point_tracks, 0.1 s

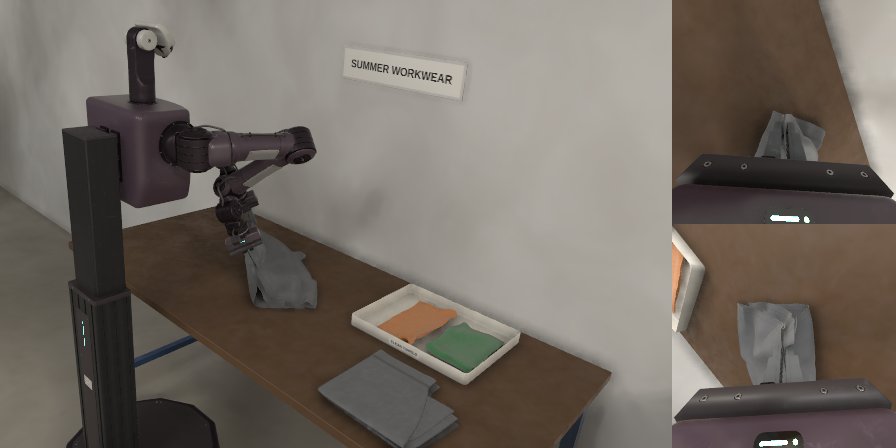R -259 136 1879, 35 84 41, -92 39 -1, 5. L -323 -8 2229, 30 75 59, 92 -38 1, 7. Base. Camera 1757, 8 -93 -36
0: (240.0, 234.1, 1.830)
1: (258.9, 263.4, 1.879)
2: (251.9, 266.3, 1.879)
10: (239.0, 196.9, 2.158)
11: (254.6, 219.6, 2.229)
12: (248.3, 222.3, 2.228)
base: (0.000, 0.000, 0.000)

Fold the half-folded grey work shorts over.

0: (232.9, 239.2, 1.832)
1: (252.5, 268.0, 1.881)
2: (245.0, 271.3, 1.881)
10: (232.5, 201.3, 2.161)
11: (248.8, 223.7, 2.231)
12: (242.4, 226.4, 2.231)
